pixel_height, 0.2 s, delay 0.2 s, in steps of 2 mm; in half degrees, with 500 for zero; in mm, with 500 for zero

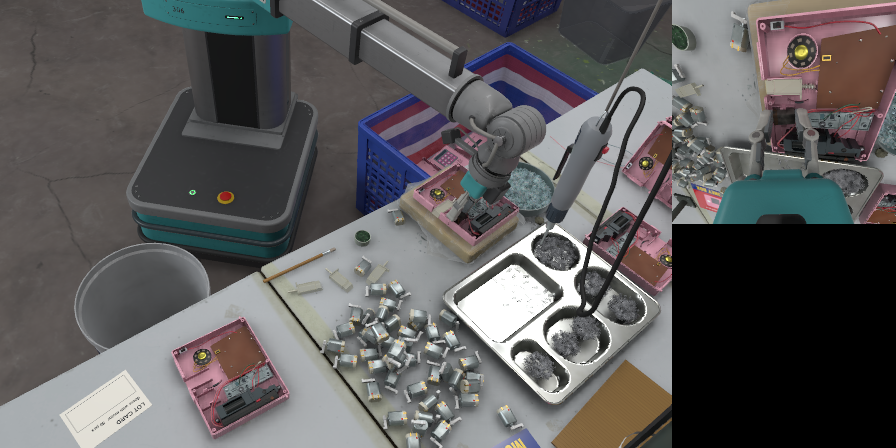R 254 790 706, -24 97 3, 74 17 65, 24. Camera 1570, 4 76 64, 100 -5 0

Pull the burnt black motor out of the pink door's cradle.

R460206392474495504490
